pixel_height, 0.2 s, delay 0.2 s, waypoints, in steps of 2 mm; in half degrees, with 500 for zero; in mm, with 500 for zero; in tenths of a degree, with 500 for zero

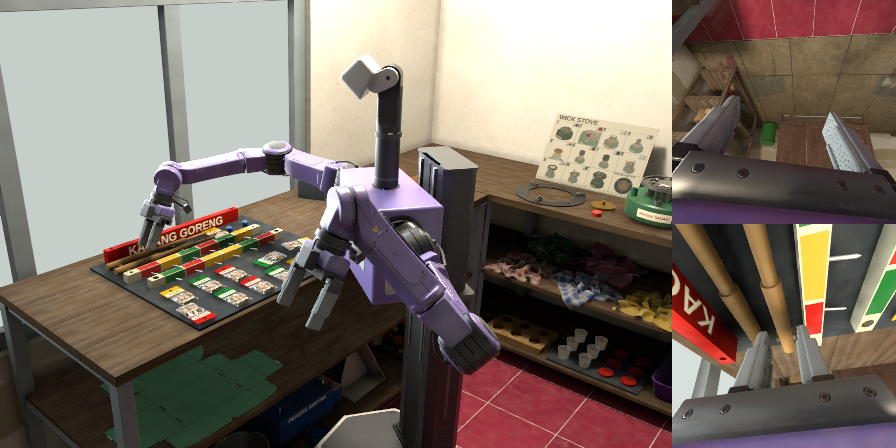R -546 778 1761, -30 89 -35, 75 0 -66, 30. L -58 588 1042, -41 87 -28, 56 0 -83, 94. Base. Camera 1621, 1 37 93, 100 -1 0

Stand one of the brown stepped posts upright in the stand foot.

R147249412500500500500 L299309516500500500500 B500500500
